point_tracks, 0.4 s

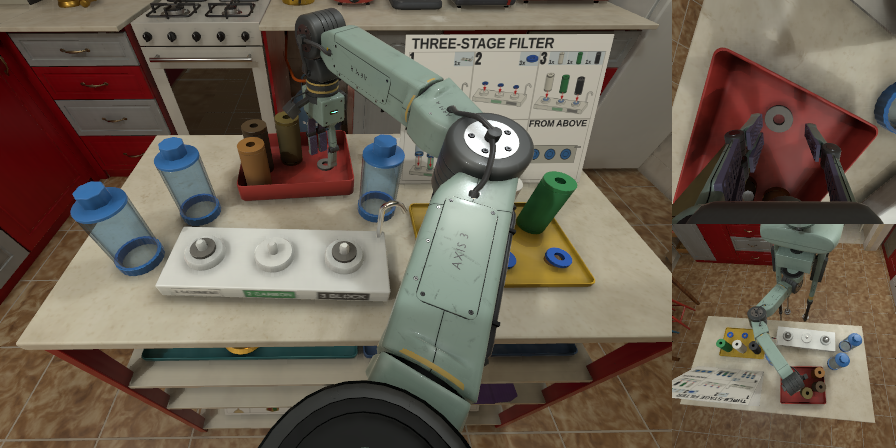R -26 -166 720, 0 66 75, 52 64 -57, 54. Base. Head 13 48. Camera 473, 0 -67 -74
0: (322.2, 102.4, 0.631)
1: (316.3, 143.9, 0.741)
2: (332.1, 160.0, 0.699)
base: (0.000, 0.000, 0.000)
head: (0.221, 0.838)

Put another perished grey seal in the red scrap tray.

0: (327.1, 104.9, 0.551)
1: (319.6, 151.0, 0.662)
2: (337.7, 169.6, 0.620)
head: (0.218, 0.836)
